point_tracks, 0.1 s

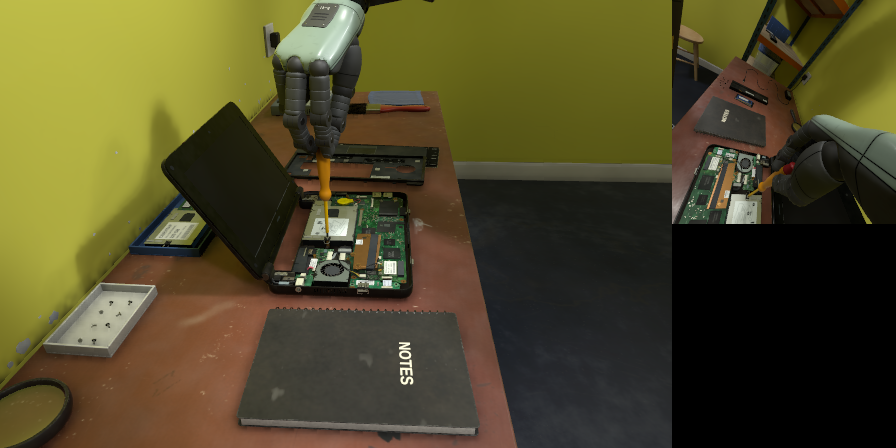R -14 -105 594, -2 89 45, -52 37 -77, 4, tips 20 44 148, 31 66 149, 8 68 149, -14 52 67. Camera 359, -4 -87 -49
0: (325.0, 36.3, 0.541)
1: (328.7, 137.0, 0.603)
2: (318.4, 141.4, 0.585)
3: (0.020, 0.044, 0.148)
4: (0.031, 0.066, 0.149)
5: (0.008, 0.068, 0.149)
6: (-0.014, 0.052, 0.067)

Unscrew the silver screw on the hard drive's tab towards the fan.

0: (322.7, 38.1, 0.543)
1: (326.2, 138.7, 0.604)
2: (320.9, 142.9, 0.587)
3: (0.020, 0.061, 0.142)
4: (0.029, 0.059, 0.147)
5: (0.008, 0.059, 0.145)
6: (-0.014, 0.051, 0.068)
